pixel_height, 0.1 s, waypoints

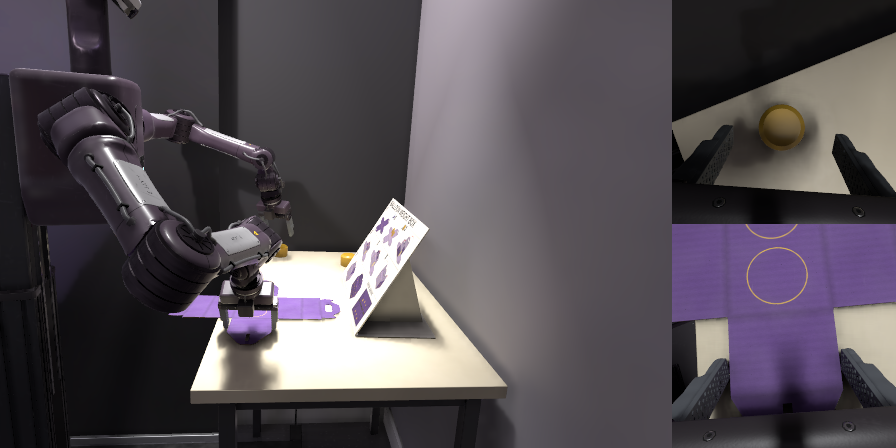R -177 451 928, -3 89 46, 100 0 7, 99. L -188 372 1517, 15 91 39, 93 0 -37, 88. Base. Camera 471, 1 22 98, 100 -5 0

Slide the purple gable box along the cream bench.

R249327018500498500498 L278230098499500499500 B500500500
